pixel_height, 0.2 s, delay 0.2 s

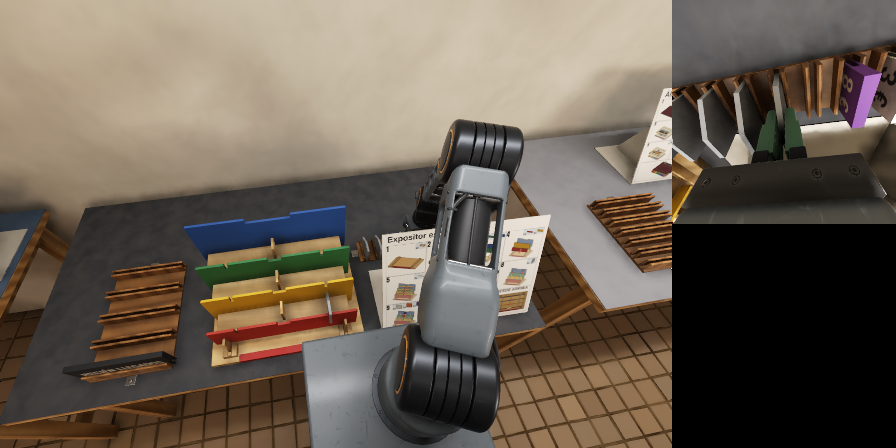R 251 787 507, 0 100 0, 99 0 16, 7. Base. Camera 848, 0 81 58, 100 0 0

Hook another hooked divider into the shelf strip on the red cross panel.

R416237065500500500493 B500500500
